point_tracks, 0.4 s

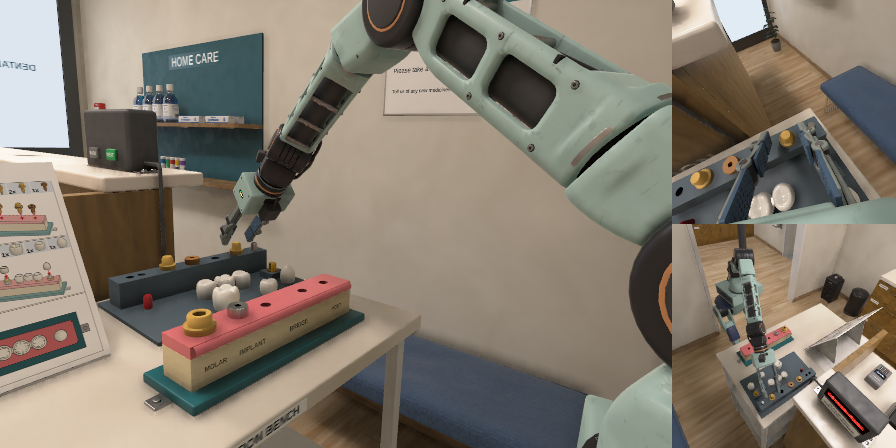R -212 22 917, -48 54 69, 78 -9 62, 46. Camera 315, 4 -98 -20
0: (257.2, 201.3, 0.834)
1: (223.6, 234.8, 0.896)
2: (251.7, 231.5, 0.937)

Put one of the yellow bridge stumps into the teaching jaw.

0: (256.0, 210.6, 0.843)
1: (222.6, 242.9, 0.905)
2: (250.3, 239.1, 0.946)
